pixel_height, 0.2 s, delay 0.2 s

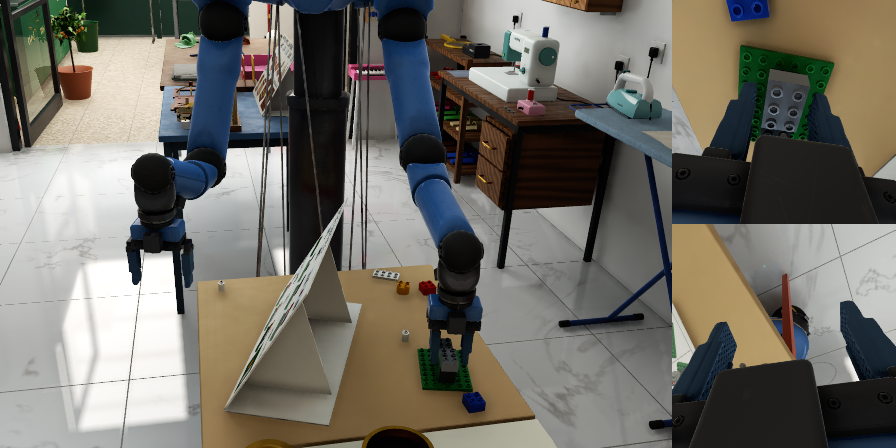R -330 673 1202, 0 100 0, -100 0 7, 94. L 234 762 1084, 0 100 1, -100 0 3, 47. Base. Camera 825, 1 41 91, 100 -2 0

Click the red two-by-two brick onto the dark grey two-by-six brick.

R162277152 L449344083500500500500 B500500500
